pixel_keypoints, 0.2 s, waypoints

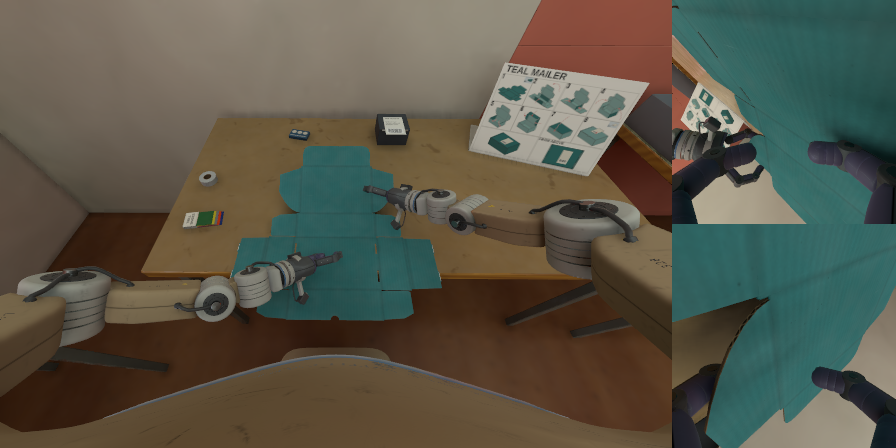R 115 -98 764, -60 -24 77, -74 -21 -64, 46, tips 0 -32 131, 0 30 131. L -14 84 668, 67 -19 72, -70 16 70, 40, tips 0 27 129, 0 -30 131. Base. Head 0 55. Camera 632, 0 -57 -82

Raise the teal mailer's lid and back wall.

R570457474542453470530446474t500501500i500500500 L460566508487546510503544501t500505502i500499501 B500500500
